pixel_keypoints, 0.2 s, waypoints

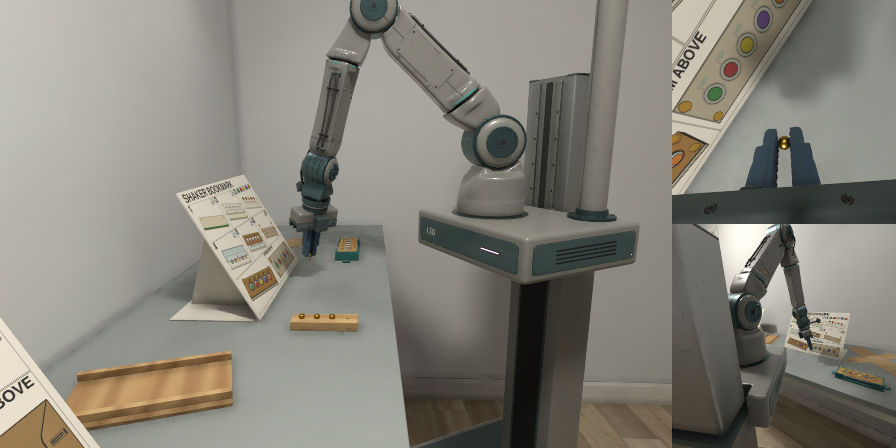R -68 69 1077, -14 89 43, 83 -13 54, 10. Base. Camera 362, -3 -98 -20

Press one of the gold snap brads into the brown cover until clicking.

R479469562472530565479528557 B500500500
